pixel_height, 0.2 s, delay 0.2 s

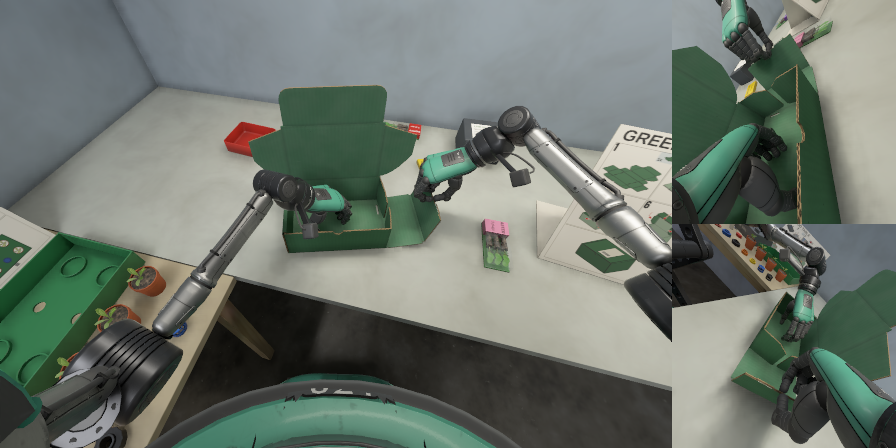R 213 485 413, -4 100 2, -100 -4 3, 0, tips 18 32 105, 20 47 107, 6 43 70, -10 41 63, -21 39 57. L -17 552 391, -3 100 6, -87 1 -49, 56, tips 14 -12 124, 21 -84 125, 4 -82 125, -12 -83 121, -28 -86 109. Base. Head 1 51. Camera 569, 0 81 58, 100 0 0

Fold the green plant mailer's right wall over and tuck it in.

R407191119499500474500t501507497i502491494m500500498r500501499l500501499 L327228002499500501501t501500501i500502501m500500500r500500500 B500500500
